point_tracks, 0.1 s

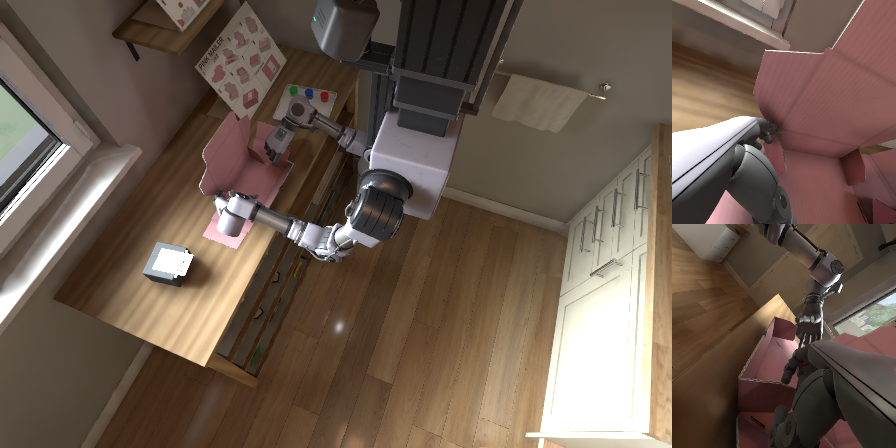R -224 -247 1517, -31 46 83, -45 70 -56, 15, tips 15 25 108, 23 68 109, 5 44 73, -11 40 66, -27 38 59. L -348 -102 1422, 37 -41 83, 92 6 -38, 96, tips 15 26 116, 27 -119 116, 5 -120 117, -17 -120 113, -43 -114 94. Base. Camera 1286, -2 -47 -88
0: (282.6, 138.1, 1.417)
1: (278.6, 155.5, 1.526)
2: (273.7, 161.1, 1.507)
3: (0.015, 0.025, 0.108)
4: (0.023, 0.068, 0.109)
5: (0.005, 0.044, 0.073)
6: (-0.011, 0.040, 0.066)
7: (-0.027, 0.038, 0.059)
10: (217.0, 207.0, 1.322)
11: (251.5, 195.0, 1.400)
12: (224.6, 193.9, 1.444)
13: (0.015, 0.026, 0.116)
14: (0.027, -0.119, 0.116)
15: (0.005, -0.120, 0.117)
16: (-0.017, -0.120, 0.113)
17: (-0.043, -0.114, 0.094)
base: (0.000, 0.000, 0.000)

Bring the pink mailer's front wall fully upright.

0: (283.3, 138.8, 1.419)
1: (279.0, 156.5, 1.527)
2: (274.8, 161.3, 1.510)
3: (0.015, 0.030, 0.108)
4: (0.023, 0.063, 0.109)
5: (0.005, 0.043, 0.075)
6: (-0.012, 0.040, 0.065)
7: (-0.027, 0.037, 0.059)
10: (218.1, 209.0, 1.329)
11: (252.7, 196.5, 1.404)
12: (226.6, 196.4, 1.453)
13: (0.015, 0.027, 0.116)
14: (0.027, -0.123, 0.114)
15: (0.005, -0.118, 0.118)
16: (-0.018, -0.120, 0.113)
